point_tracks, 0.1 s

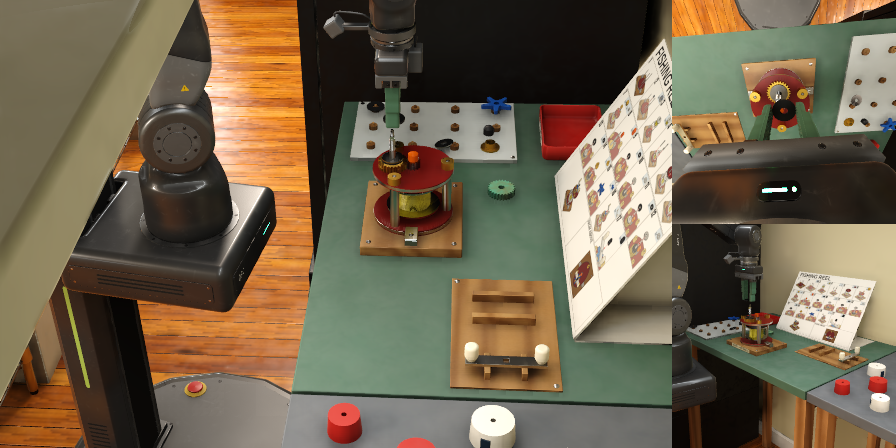R 88 -171 1697, 4 81 59, 8 -59 81, 33. Base. Camera 1041, -4 -81 -58
0: (391.3, 41.7, 1.627)
1: (391.5, 120.9, 1.676)
2: (392.8, 103.6, 1.718)
base: (0.000, 0.000, 0.000)

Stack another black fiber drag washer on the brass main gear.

0: (388.9, 45.9, 1.622)
1: (389.1, 123.8, 1.673)
2: (390.7, 109.9, 1.708)
